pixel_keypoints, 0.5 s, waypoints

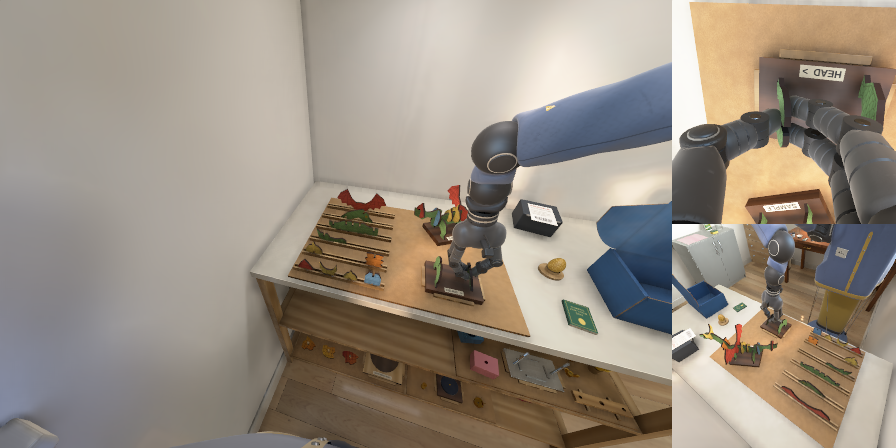R 374 129 625, 20 79 59, -94 -1 34, 0, tips 0 -12 175, 15 10 178, -15 10 177. Base. Camera 580, 0 -77 -64

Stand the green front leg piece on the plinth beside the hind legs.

R659524480642571497634569493t500527486i500479490m500478489 B500500501
